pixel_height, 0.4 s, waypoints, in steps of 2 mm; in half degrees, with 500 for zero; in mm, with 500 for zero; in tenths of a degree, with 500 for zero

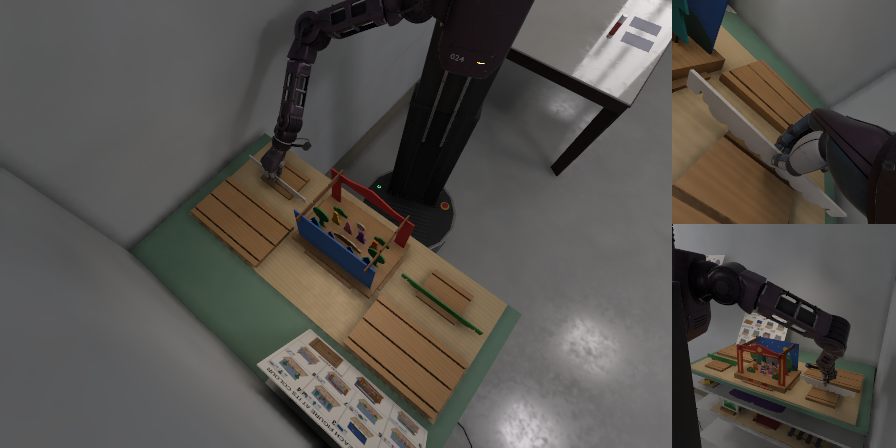R -205 1033 664, -5 100 -5, -64 -7 -77, 0, tips 13 32 104, 19 45 105, 5 44 105, -8 33 50, -18 33 45. Base. Camera 1953, 0 90 43, 100 0 0

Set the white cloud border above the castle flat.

R274164500500500500500t502513495i499494497m500494497r500501498l500501499 B500500500
